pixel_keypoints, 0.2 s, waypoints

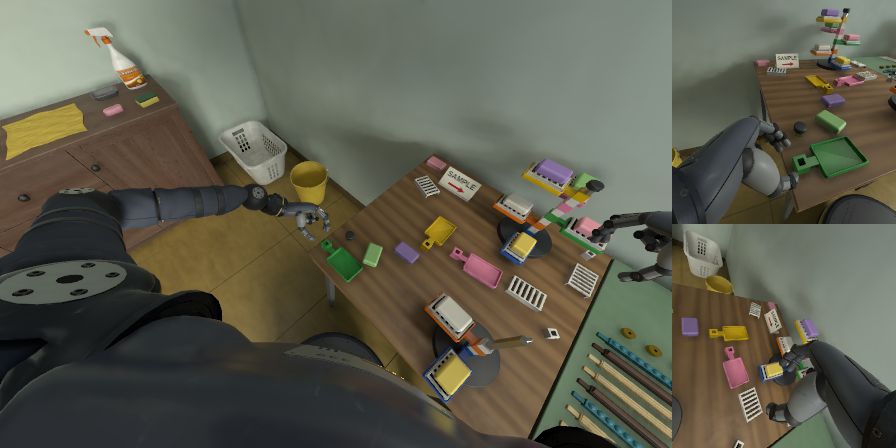R 497 56 400, 0 54 84, 4 -84 54, 58, tips 15 10 124, 24 83 125, 6 83 125, -10 40 66, -22 39 60. L -54 27 712, 42 81 41, -74 57 -36, 39, tips 15 -20 124, 24 -74 126, 6 -73 125, -10 -40 66, -21 -39 59. Base. Head 18 57. Camera 1468, 0 -54 -84

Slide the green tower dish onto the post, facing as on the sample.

R863490500791579497762515504t500500500i500500500m500500500r500500500l500500500 L464463500476518502488504498t500500500i500501500r500500500l499500500 B500500500
